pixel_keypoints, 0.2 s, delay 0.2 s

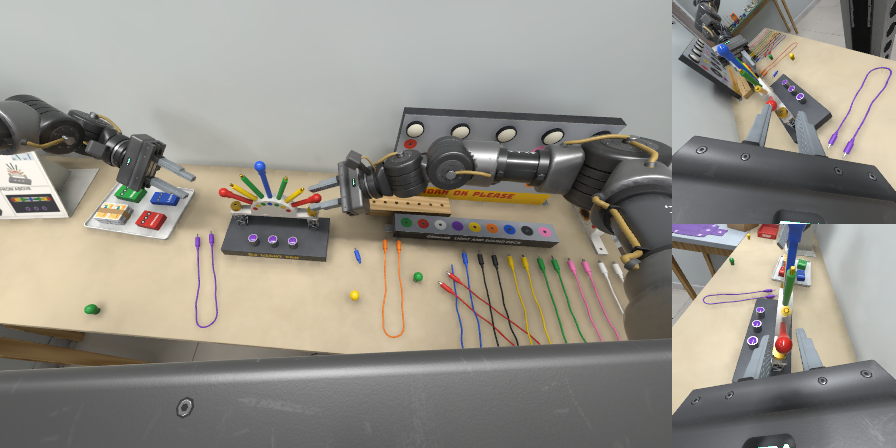R -47 -60 613, -88 18 43, -8 -97 24, 34. L -335 -85 593, 86 47 20, -52 81 27, 34. Base. Camera 639, 0 -54 -84

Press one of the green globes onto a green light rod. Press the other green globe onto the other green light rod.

R553423441505468457501434461 L245396395299469440313444438 B500500500
